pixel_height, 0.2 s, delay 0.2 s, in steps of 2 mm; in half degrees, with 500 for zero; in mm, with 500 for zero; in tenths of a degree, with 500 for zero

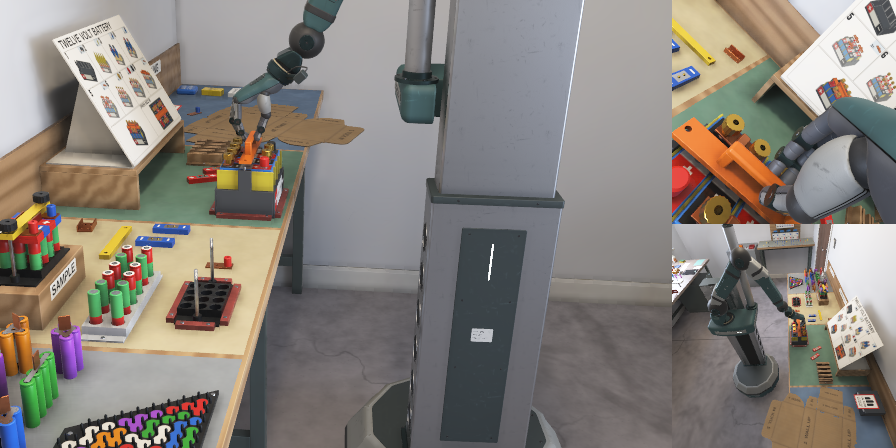R -169 454 1631, -2 100 -2, -100 -2 -2, 8, tips 15 34 124, 20 58 126, 4 58 125. Base. Camera 1431, 1 37 93, 100 -4 0

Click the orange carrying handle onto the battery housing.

R250135487500500500492t502519493i500486495m500493497
